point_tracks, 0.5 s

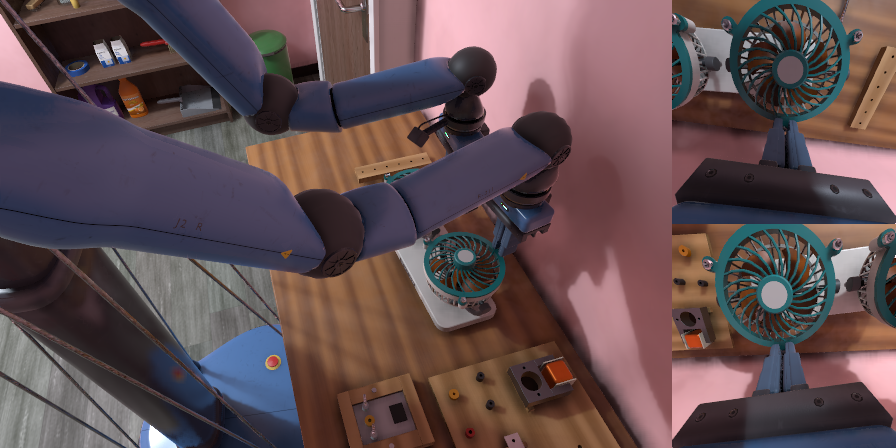R 283 34 759, 8 64 77, -38 -69 62, 7. L 226 -90 869, 8 64 76, -22 -74 64, 7. Base. Camera 768, -8 -64 -76
0: (520.2, 194.3, 0.667)
1: (508.7, 249.4, 0.751)
2: (498.8, 237.7, 0.767)
10: (461.0, 125.5, 0.778)
11: (450.0, 171.1, 0.878)
12: (455.5, 180.7, 0.861)
base: (0.000, 0.000, 0.000)

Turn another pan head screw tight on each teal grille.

0: (520.3, 194.3, 0.667)
1: (501.5, 247.7, 0.754)
2: (506.1, 239.5, 0.764)
10: (461.2, 125.7, 0.778)
11: (456.0, 173.1, 0.874)
12: (449.7, 178.8, 0.866)
